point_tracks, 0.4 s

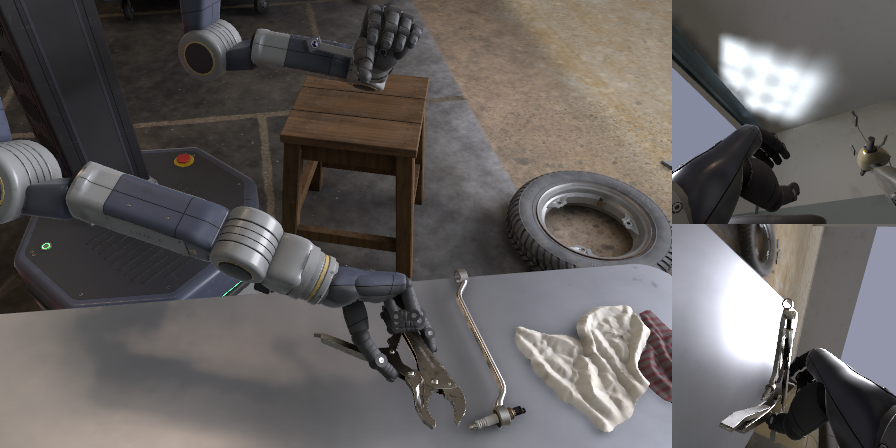R 89 159 680, 50 86 -9, 80 -42 43, 31, tips 17 16 124, 17 78 126, 6 45 63, -10 43 56, -22 42 50. L 46 -212 718, -11 65 -75, -25 71 66, 35, tips 15 -22 125, 21 -72 125, 3 -72 125, -12 -72 122, -28 -75 110. Camera 1103, -1 -71 -71
0: (358.4, 268.3, 0.691)
1: (392.5, 365.8, 0.669)
2: (423.8, 343.9, 0.691)
3: (0.017, 0.016, 0.124)
4: (0.017, 0.078, 0.126)
5: (0.006, 0.045, 0.063)
6: (-0.010, 0.043, 0.056)
7: (-0.022, 0.042, 0.050)
10: (376.3, 20.0, 0.808)
11: (364.7, 75.2, 0.736)
12: (377.2, 36.1, 0.700)
13: (0.015, -0.022, 0.125)
14: (0.021, -0.072, 0.125)
15: (0.003, -0.072, 0.125)
16: (-0.012, -0.072, 0.122)
17: (-0.028, -0.075, 0.110)

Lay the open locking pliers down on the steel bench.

0: (359.0, 280.9, 0.709)
1: (397.0, 373.1, 0.690)
2: (418.7, 357.7, 0.705)
3: (0.018, 0.047, 0.116)
4: (0.019, 0.047, 0.117)
7: (-0.021, 0.042, 0.050)
10: (376.2, 19.8, 0.808)
11: (364.5, 75.2, 0.736)
12: (377.1, 35.7, 0.700)
14: (0.021, -0.071, 0.125)
15: (0.004, -0.072, 0.125)
17: (-0.028, -0.074, 0.110)
